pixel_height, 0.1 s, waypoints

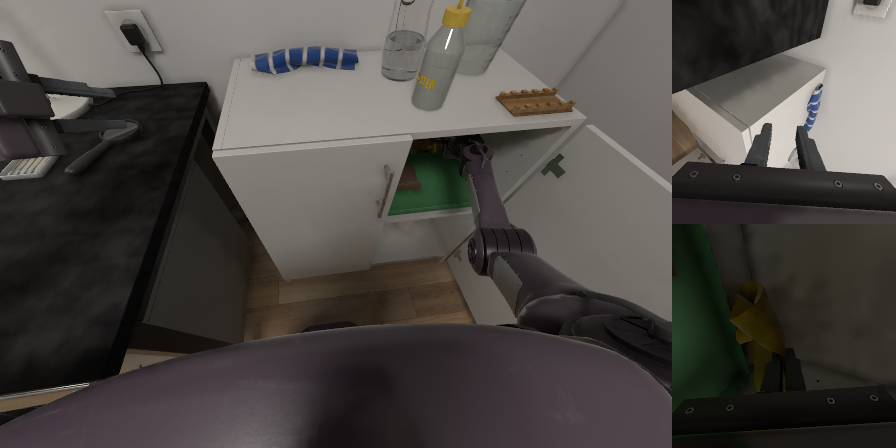R 400 521 720, 12 47 87, -7 -87 48, 3. L -328 182 311, 29 53 80, -6 -82 57, 29. Base. Camera 639, 0 84 54, 100 0 0

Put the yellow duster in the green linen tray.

R445142106494500499497 L105108457501500500500 B500500500
